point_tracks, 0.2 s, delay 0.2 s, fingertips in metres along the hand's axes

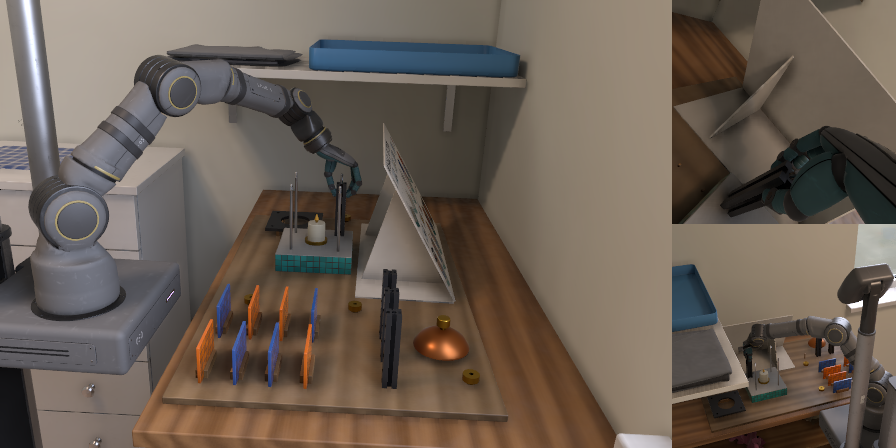R 12 -71 1349, -2 94 35, 100 2 1, 16, tips 13 25 104, 20 54 105, 5 53 104. Base. Camera 1344, 3 -94 -34
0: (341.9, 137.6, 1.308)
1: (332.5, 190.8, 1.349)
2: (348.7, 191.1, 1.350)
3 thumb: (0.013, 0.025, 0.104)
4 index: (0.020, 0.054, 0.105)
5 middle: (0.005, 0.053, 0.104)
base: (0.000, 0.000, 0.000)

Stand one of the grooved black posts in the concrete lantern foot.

0: (341.9, 137.5, 1.307)
1: (331.6, 190.7, 1.349)
2: (349.6, 191.1, 1.349)
3 thumb: (0.013, 0.024, 0.104)
4 index: (0.021, 0.057, 0.105)
5 middle: (0.005, 0.056, 0.105)
